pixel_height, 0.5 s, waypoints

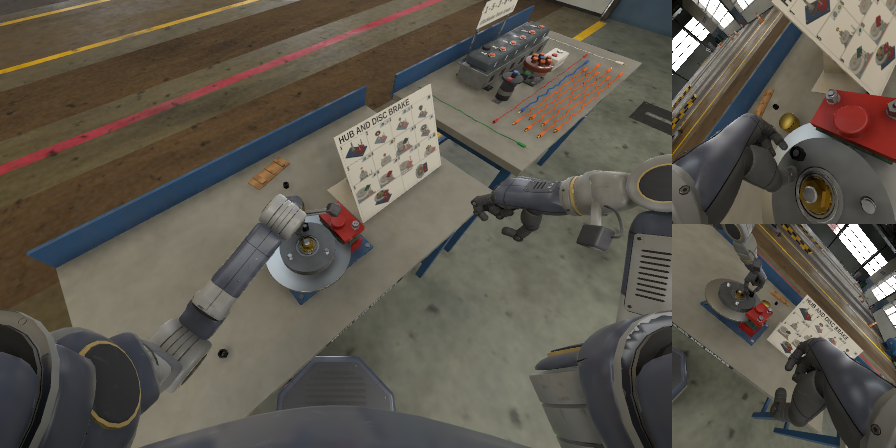R 309 444 279, 0 100 0, -71 0 70, 16, tips 17 25 107, 17 69 108, 6 43 74, -10 40 66, -21 39 60. L -104 621 393, 0 100 0, 17 0 -98, 16, tips 15 -25 124, 15 -68 125, 7 -44 74, -10 -40 66, -21 -39 60. Base. Head 0 57. Camera 757, 0 84 54, 100 0 0

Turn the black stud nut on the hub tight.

R492225312500500500501t500499500i500500500m500500499r500500500l499500500 L300224136500519500501t500500500i500500500m500500500r500500500l500500500 B500500500
